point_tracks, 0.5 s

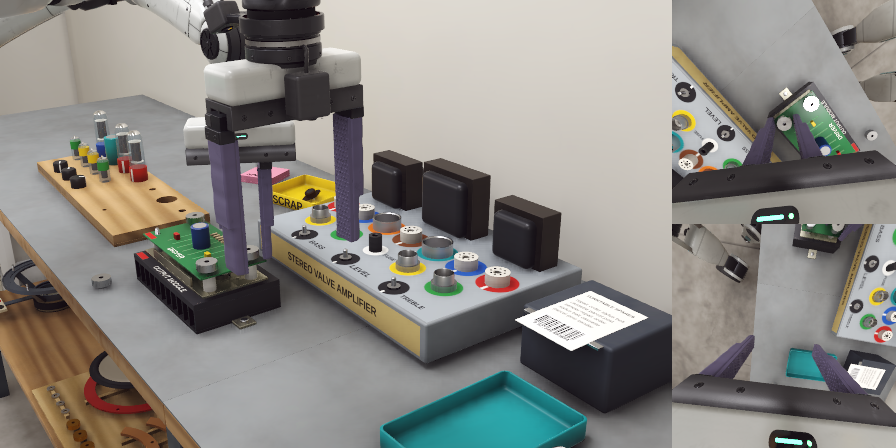R -38 16 706, 3 93 36, 82 -23 52, 108. L -110 30 980, 2 93 36, -100 5 -6, 34. Camera 1288, -3 -93 -36
0: (286.2, 111.1, 0.662)
1: (231.1, 258.7, 0.673)
2: (350.6, 224.3, 0.739)
10: (241.2, 155.6, 0.936)
11: (226.0, 248.1, 0.978)
12: (269.2, 245.9, 0.982)

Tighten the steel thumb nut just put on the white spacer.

0: (286.1, 111.2, 0.662)
1: (230.9, 258.8, 0.672)
2: (350.5, 224.4, 0.739)
10: (241.3, 155.7, 0.937)
11: (240.3, 248.7, 0.976)
12: (255.2, 245.4, 0.985)
